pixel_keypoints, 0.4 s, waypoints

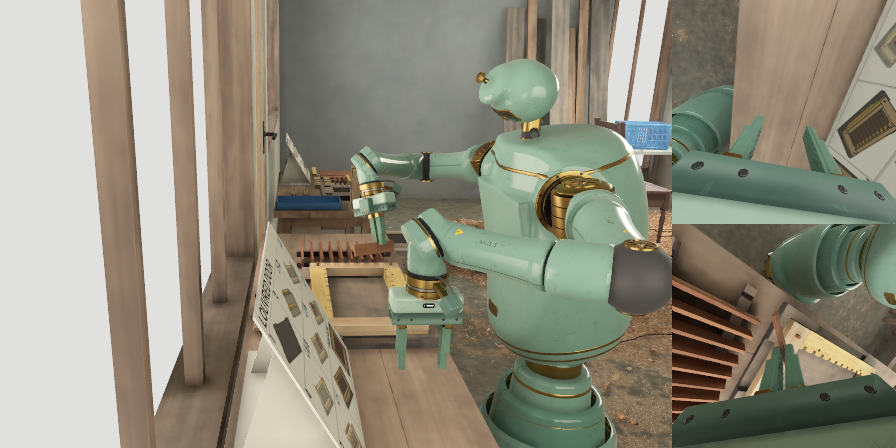R 117 44 1557, 16 99 -6, 73 -16 -66, 5. L 140 222 962, -2 96 27, -100 0 -7, 56. Base. Camera 553, 2 -96 -27

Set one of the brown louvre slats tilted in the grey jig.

R531464465536533447539530448 L588599500561702500607701499 B500501500
